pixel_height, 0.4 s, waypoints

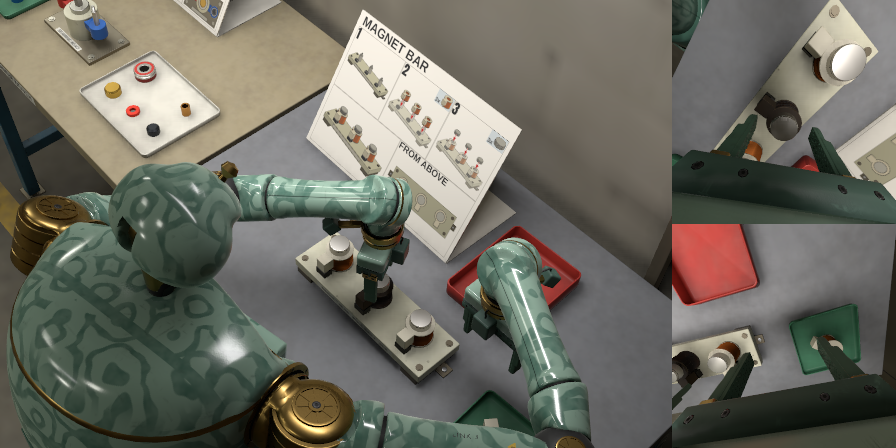R 244 1300 770, 1 100 -1, 65 -1 -76, 88. L 70 1350 936, 0 100 0, 37 0 93, 72. Base. Camera 1448, 0 79 62, 100 0 0

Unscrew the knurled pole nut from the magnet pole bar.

R492344149 L378277097500505500500 B500500500
